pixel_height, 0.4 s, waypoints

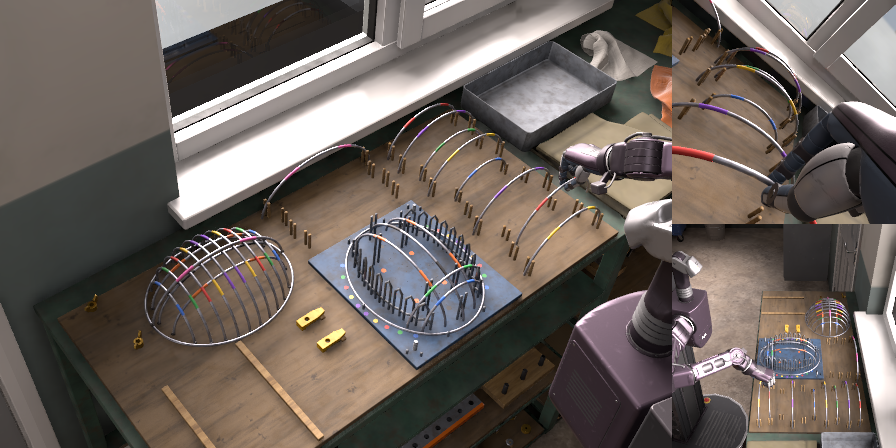R 468 1113 1161, -11 98 15, -52 -18 83, 0, tips 12 32 105, 14 45 106, 6 37 56, -9 35 50, -18 34 46. Base. Camera 1269, 2 73 68, 100 -3 0

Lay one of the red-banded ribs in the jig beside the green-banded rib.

R567175175t501507498i501493498m500500500r500500500l500500500 B500500500
